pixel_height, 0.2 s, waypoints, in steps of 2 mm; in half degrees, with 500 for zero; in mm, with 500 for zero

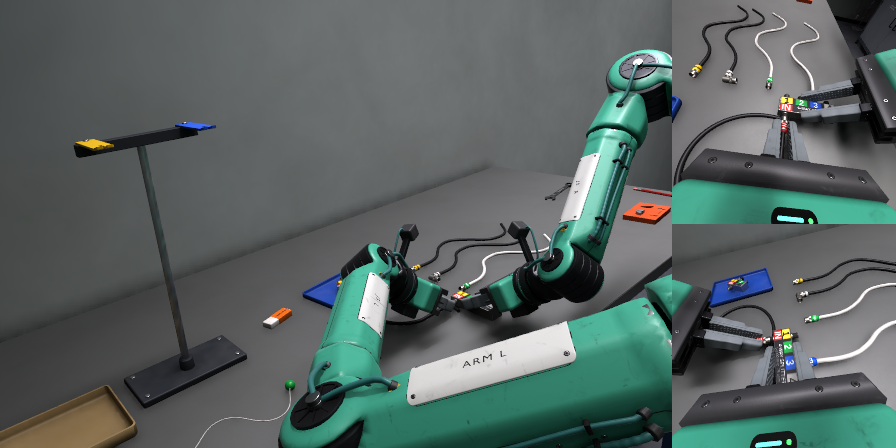R 217 475 866, -51 53 68, 80 0 61, 27. L 159 478 867, 65 58 49, 60 0 -80, 10. Camera 1351, -3 33 94, 100 9 0

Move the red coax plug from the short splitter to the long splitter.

R473300439499495502473 L447301437501501498490
